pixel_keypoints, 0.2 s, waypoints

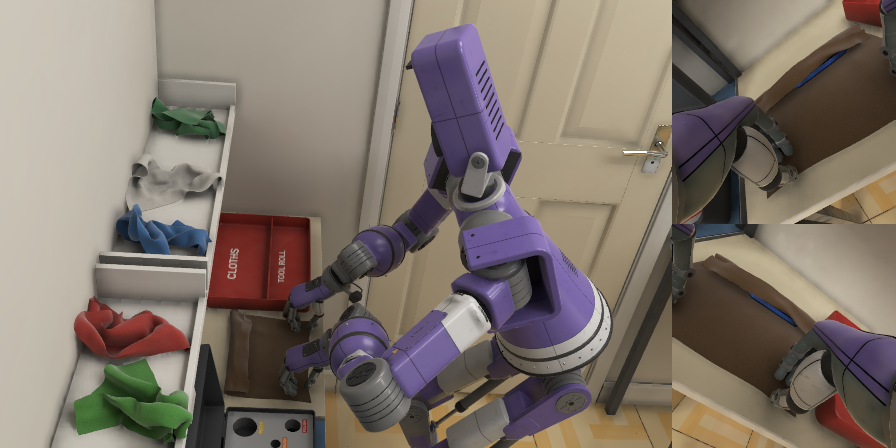R -75 240 1845, -9 80 59, -100 -6 -7, 13, tips 15 33 124, 21 61 125, 4 61 125, -13 62 122. L -76 342 1706, -10 80 59, 99 6 8, 13, tips 15 -33 124, 21 -61 125, 4 -61 125, -12 -62 121. Base. Camera 1305, 9 -80 -59

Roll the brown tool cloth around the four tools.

R470594501472653501461652501t500505500i500495500m500496500r500495500 L468677501471736501458736501t500496500i500504500m500505500r500504500 B500500500
